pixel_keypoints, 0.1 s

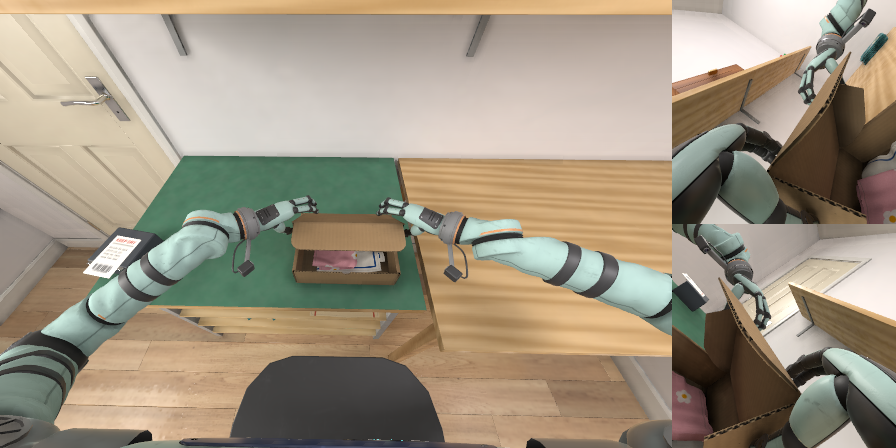R 128 -4 519, -44 13 89, -69 -68 -24, 61, tips 11 2 104, 18 76 105, 3 75 105. L -76 -9 523, 46 15 88, -70 66 26, 61, tips 12 -2 104, 18 -75 105, 3 -76 105. Base. Camera 592, 0 -60 -80

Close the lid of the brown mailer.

R595516518563526522544497510t505504500i500500500m500500500 L429510517458523520478494508t504497501i500500500m500500499 B500500500
